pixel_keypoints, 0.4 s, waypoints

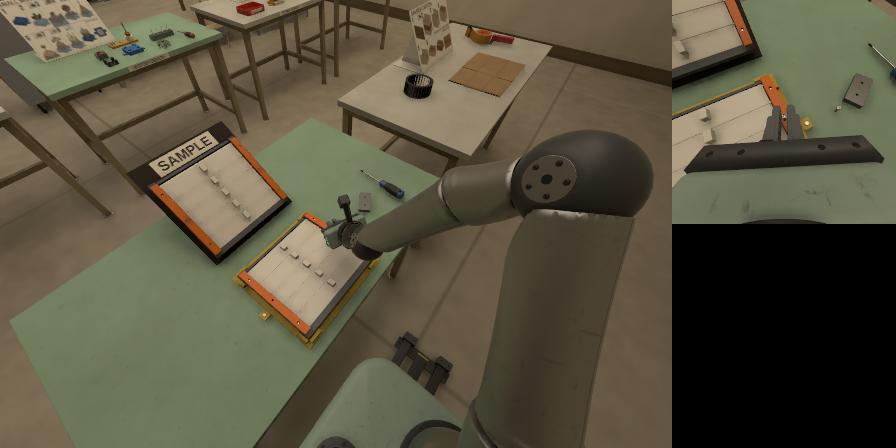R -10 0 775, -35 -18 92, 87 -42 25, 8. Base. Camera 712, 0 -59 -81

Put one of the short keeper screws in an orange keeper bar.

R519512508496502505502498503 B500500500
